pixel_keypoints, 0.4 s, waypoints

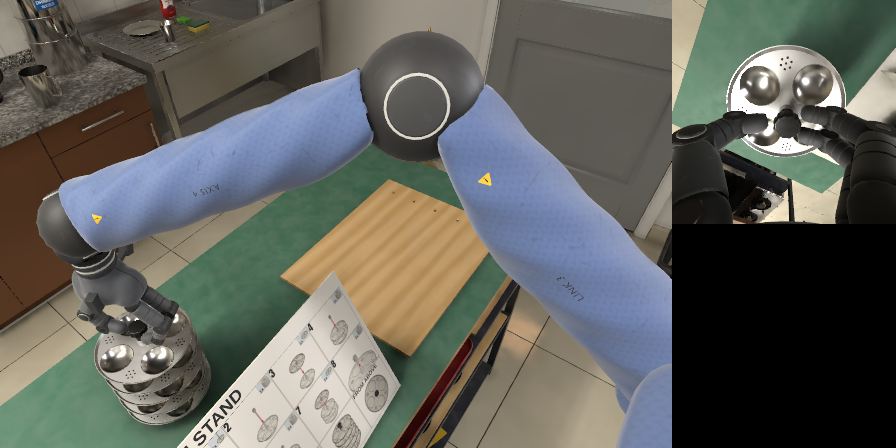R -351 192 827, 5 73 68, 99 6 -13, 36, tips 0 -30 159, 15 29 160, -15 28 160. Base. Camera 894, -4 -73 -68

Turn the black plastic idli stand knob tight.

R277595499288671483316651514t500499500i500500500m500500500 B500501500
